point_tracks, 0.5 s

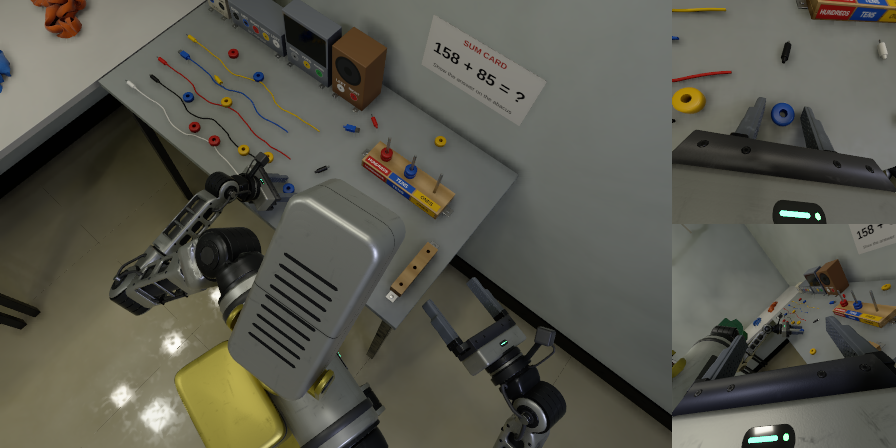R 202 124 789, -53 -75 40, 78 -23 59, 110. L -126 -96 1214, 64 -6 76, 49 80 -35, 50. Base. Camera 1092, 1 -40 -92
0: (499.3, 355.9, 0.741)
1: (427.5, 308.3, 0.751)
2: (475.2, 283.7, 0.827)
10: (251.6, 186.6, 1.123)
11: (293.3, 197.0, 1.202)
12: (281.2, 176.5, 1.226)
base: (0.000, 0.000, 0.000)

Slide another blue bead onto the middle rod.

10: (251.5, 186.9, 1.123)
11: (290.6, 192.7, 1.207)
12: (283.6, 180.7, 1.221)
